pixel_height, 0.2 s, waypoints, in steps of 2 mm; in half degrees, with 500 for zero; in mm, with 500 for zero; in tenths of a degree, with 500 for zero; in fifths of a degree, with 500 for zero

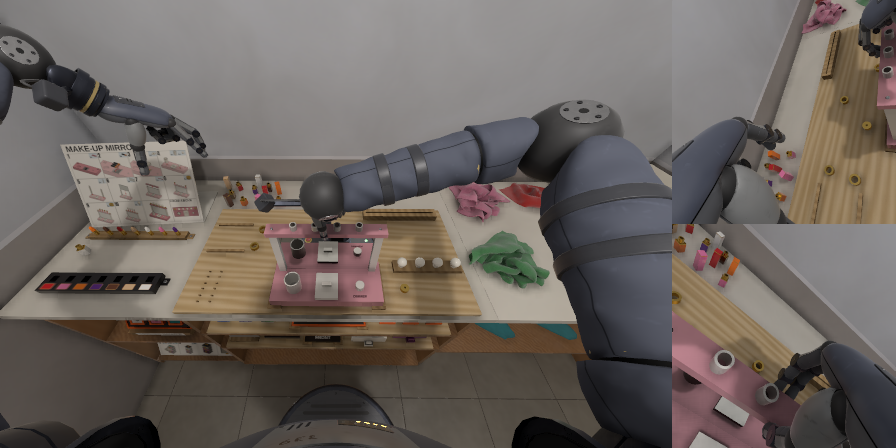R -28 420 365, 4 100 0, -1 0 100, 30, tips 15 23 125, 24 67 125, 6 67 125, -11 43 55, -22 42 51. L -355 272 435, 0 100 0, -77 0 -64, 96, tips 16 13 123, 24 -106 124, 6 -106 125, -10 -40 66, -21 -39 59. Base. Head 0 48. Camera 1455, 0 74 67, 100 0 0

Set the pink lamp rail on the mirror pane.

R324229514500499500485t501512498i499495499m501494498r500500500l500500500 L174159592t500499500i500500500m500500500r500500500l500500500
